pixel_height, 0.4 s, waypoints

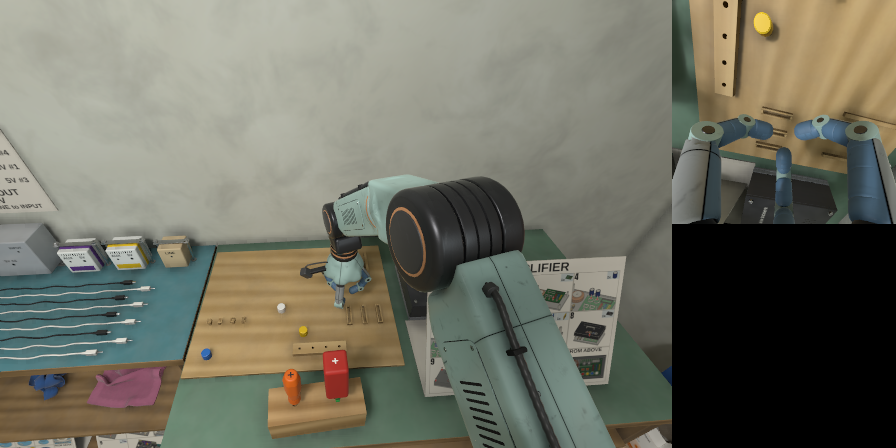R 19 674 504, 1 100 -1, 21 1 98, 27, tips 0 -22 133, 19 11 132, -19 11 132. Base. Camera 762, 0 66 75, 100 0 0

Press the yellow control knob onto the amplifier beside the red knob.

R301323057500499500499t500500500i500500500m500499500 B500500500
